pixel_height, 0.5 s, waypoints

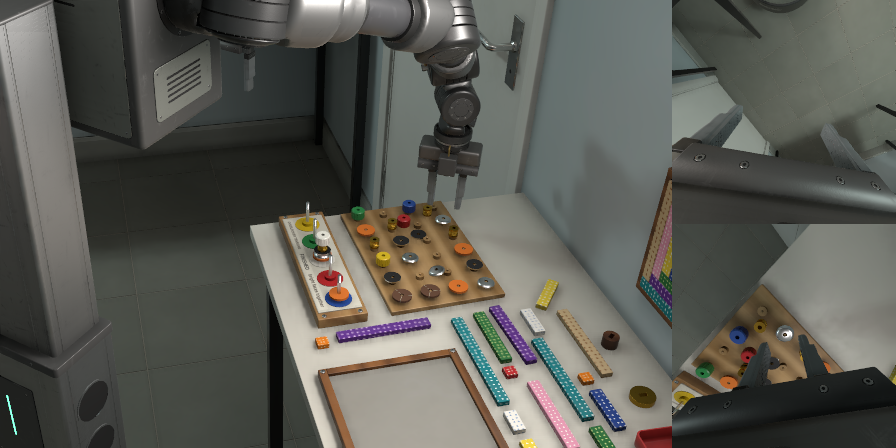R 239 946 1464, 0 100 -1, 97 0 -24, 40. L -202 840 1739, 0 100 0, -88 0 48, 110. Camera 1010, 2 57 82, 100 -3 0

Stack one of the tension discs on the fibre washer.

R443215029501500500500 L223076170500500500500
